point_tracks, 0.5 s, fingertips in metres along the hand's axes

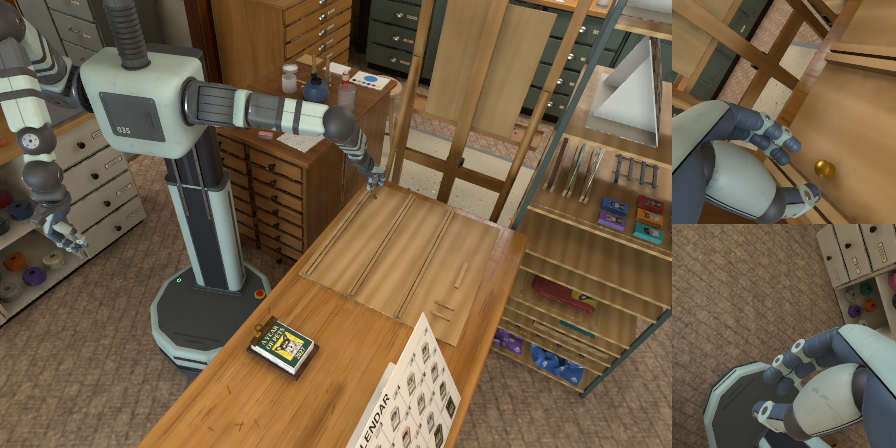R -610 50 1025, 47 68 56, -87 24 44, 14, tips 12 25 105, 20 52 105, 6 52 105, -8 34 55. L 137 -131 1537, -4 72 70, -70 48 -53, 28, tips 13 -19 104, 20 -60 106, 5 -59 105, -8 -34 55. Base. Camera 1048, 4 -71 -71
0: (34.9, 208.8, 0.958)
1: (82.7, 242.6, 1.017)
2: (73.9, 245.7, 1.032)
3 thumb: (0.012, 0.025, 0.105)
4 index: (0.020, 0.052, 0.105)
5 middle: (0.006, 0.052, 0.105)
6 ring: (-0.008, 0.034, 0.055)
10: (377.0, 158.7, 1.453)
11: (369.0, 189.2, 1.524)
12: (377.7, 183.4, 1.549)
13 thumb: (0.013, -0.019, 0.104)
14 index: (0.020, -0.060, 0.106)
15 middle: (0.005, -0.059, 0.105)
16 ring: (-0.008, -0.034, 0.055)
base: (0.000, 0.000, 0.000)

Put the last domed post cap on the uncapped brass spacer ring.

0: (34.7, 209.1, 0.957)
1: (82.6, 242.9, 1.017)
2: (73.7, 246.1, 1.032)
10: (377.6, 162.7, 1.474)
11: (369.7, 192.6, 1.545)
12: (378.2, 186.7, 1.571)
15 middle: (0.005, -0.058, 0.105)
